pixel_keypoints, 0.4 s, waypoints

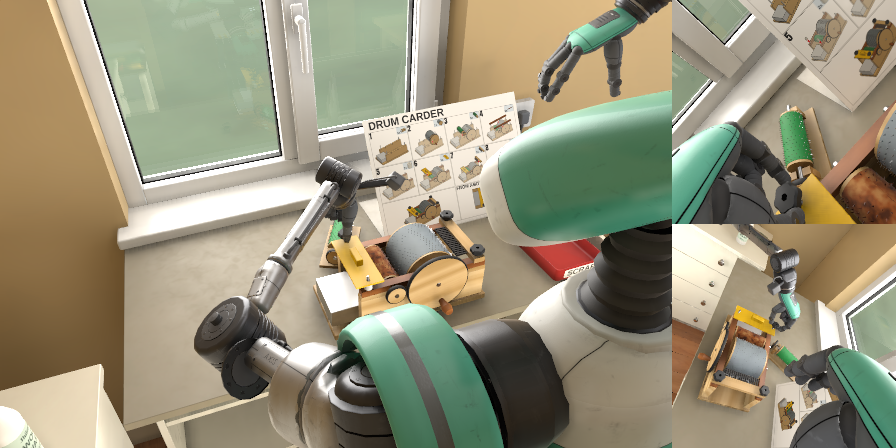R 431 -231 907, 4 81 59, -100 6 0, 96, tips 15 -12 123, 21 106 124, 4 106 125, -13 107 122, -28 104 102. L 21 16 1080, 4 81 59, 6 59 -81, 10, tips 15 -30 124, 15 -67 125, 6 -44 64, -10 -41 57, -22 -41 52. Base. Camera 1655, -5 -80 -59

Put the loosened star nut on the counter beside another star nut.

R760197500 L507431495510509499509500491t500491497i502511497m500499499r499499499l500500499 B500500500
